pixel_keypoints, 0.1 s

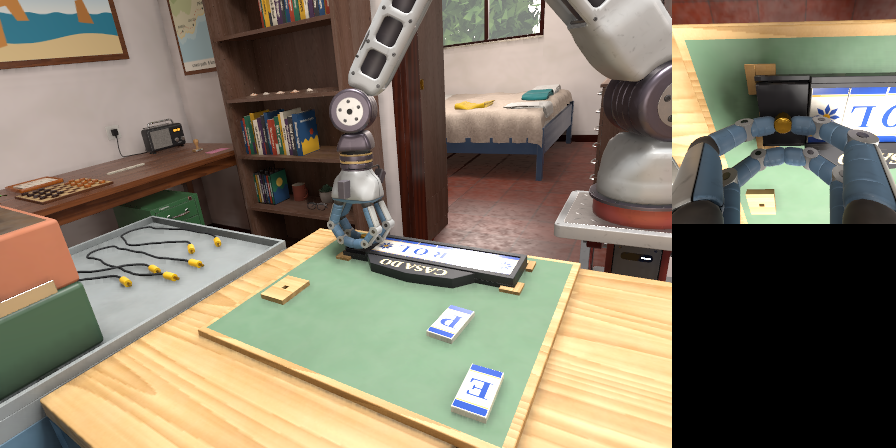R 46 41 816, 6 96 28, 81 12 -57, 12, tips 18 -14 131, 18 13 131, -18 5 130, -18 -5 130. Base. Camera 369, -12 -93 -36

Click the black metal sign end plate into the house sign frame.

R520439499515528502531532498t500499500i500501500m500501500r500499500 B500500500
